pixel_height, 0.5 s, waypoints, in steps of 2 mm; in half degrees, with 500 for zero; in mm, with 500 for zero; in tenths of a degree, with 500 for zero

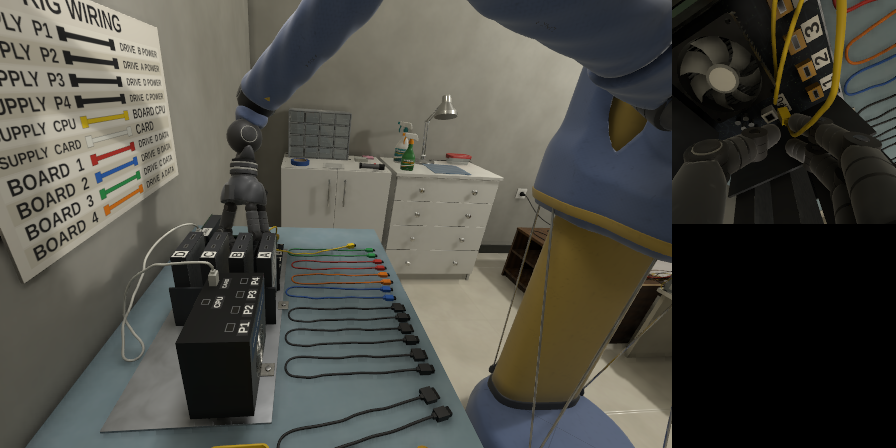R -189 355 593, 3 93 -38, 90 -19 -40, 6, tips 0 -16 177, 15 14 178, -15 13 178. Base. Camera 1231, 3 41 91, 100 -7 0

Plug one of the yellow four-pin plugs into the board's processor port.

R241258434501497501507t500499500i500500500m500515503 B500500500
